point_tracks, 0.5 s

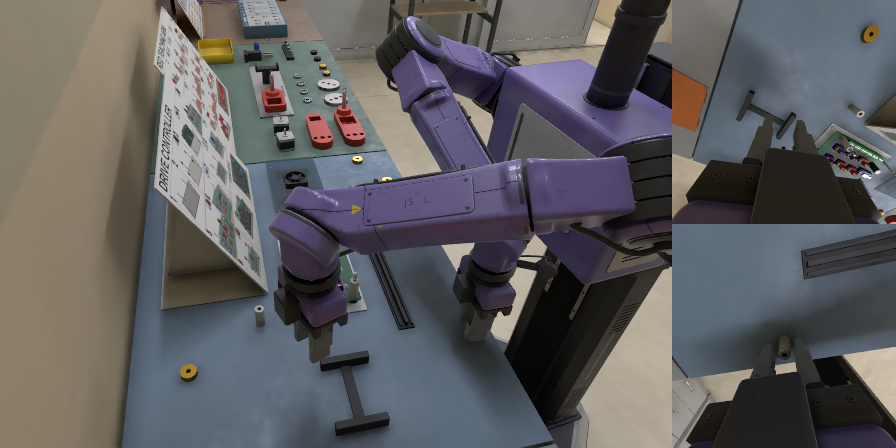R 230 169 835, -3 77 64, -22 -63 75, 30. L -33 162 687, -3 76 65, -54 -56 63, 31. Base. Camera 696, 3 -77 -64
0: (487.3, 273.2, 0.758)
1: (477.9, 335.2, 0.817)
2: (465.2, 312.1, 0.854)
10: (310.6, 280.5, 0.610)
11: (301.8, 327.5, 0.703)
12: (320.6, 353.5, 0.671)
base: (0.000, 0.000, 0.000)

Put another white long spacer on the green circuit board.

0: (484.8, 263.6, 0.753)
1: (471.6, 319.6, 0.823)
2: (466.6, 310.5, 0.837)
